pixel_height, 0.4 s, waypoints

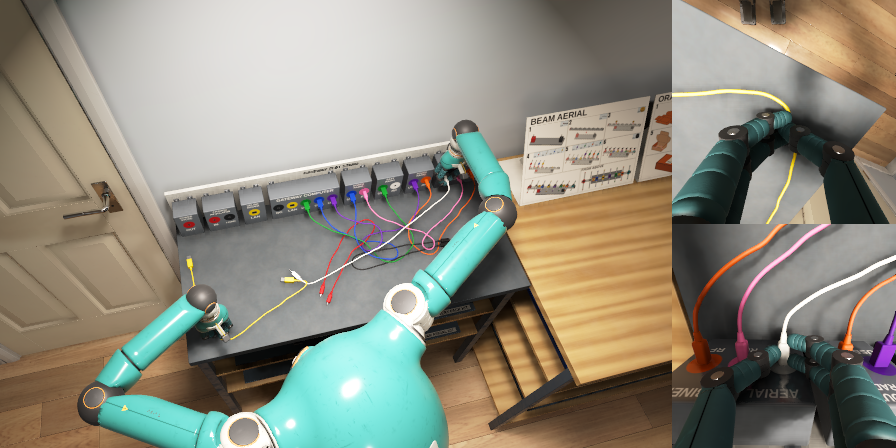R 386 1312 988, -1 100 5, -95 0 -30, 5, tips 0 -12 145, 12 11 147, -12 10 146. L -300 1368 487, 0 100 1, -81 0 -59, 0, tips 0 2 145, 12 0 146, -12 0 146. Base. Camera 1384, 2 85 53, 100 -2 0

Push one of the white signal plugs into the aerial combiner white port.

R444176072501500501495t500529481i500473486m500477488 L216326051499500500510t500517500i500483500m500484500 B500500500
